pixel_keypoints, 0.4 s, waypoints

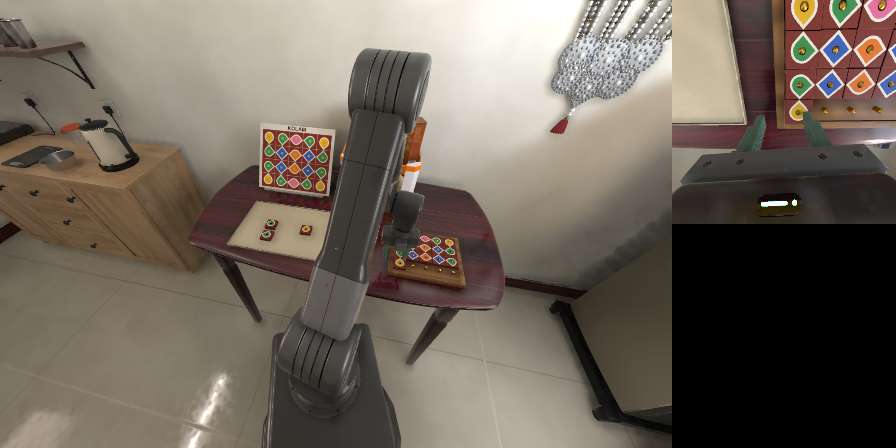R 202 107 827, 0 70 71, 99 10 -10, 54. Base. Camera 733, 0 -70 -71

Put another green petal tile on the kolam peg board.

R518492530507531513526525540 B500500500
